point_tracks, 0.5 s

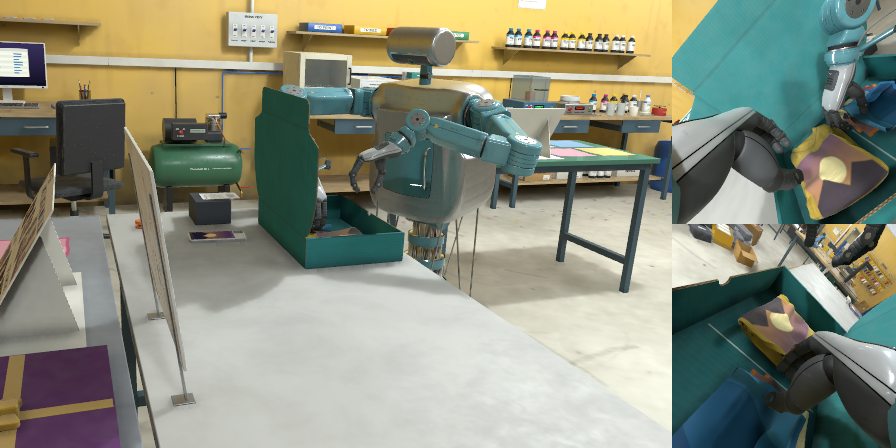R -60 -5 1953, -7 94 33, 37 33 -87, 35, tips 15 22 125, 21 72 125, 4 71 125. L 80 -99 1819, -22 95 21, 91 13 38, 38, tips 15 -20 124, 21 -73 125, 4 -73 125. Base. Camera 568, 5 -96 -27
0: (317.0, 181.9, 1.913)
1: (311.3, 218.3, 1.977)
2: (317.7, 224.5, 1.929)
3: (0.015, 0.022, 0.125)
4: (0.021, 0.072, 0.125)
5: (0.004, 0.071, 0.125)
10: (374.4, 143.4, 1.795)
11: (373.7, 188.1, 1.830)
12: (354.7, 185.0, 1.808)
13: (0.015, -0.020, 0.124)
14: (0.021, -0.073, 0.125)
15: (0.004, -0.073, 0.125)
base: (0.000, 0.000, 0.000)

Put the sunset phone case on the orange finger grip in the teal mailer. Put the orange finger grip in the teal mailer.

0: (317.8, 171.8, 1.910)
1: (312.5, 209.3, 1.970)
2: (318.7, 214.7, 1.921)
3: (0.015, 0.022, 0.124)
5: (0.004, 0.072, 0.126)
10: (374.5, 143.6, 1.795)
11: (373.8, 188.3, 1.831)
12: (354.8, 185.2, 1.809)
14: (0.021, -0.072, 0.125)
